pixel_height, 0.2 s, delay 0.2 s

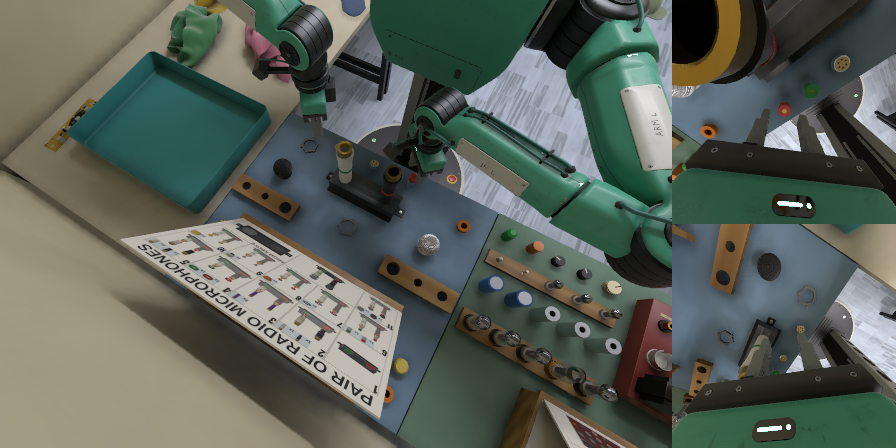R -66 564 441, -1 100 -1, -10 1 99, 40. L 174 668 372, 0 100 0, -21 1 98, 40. Base. Camera 745, -4 94 33, 100 4 0

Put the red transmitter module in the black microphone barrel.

R315130148500488501500 L415170074500499500500 B500500500
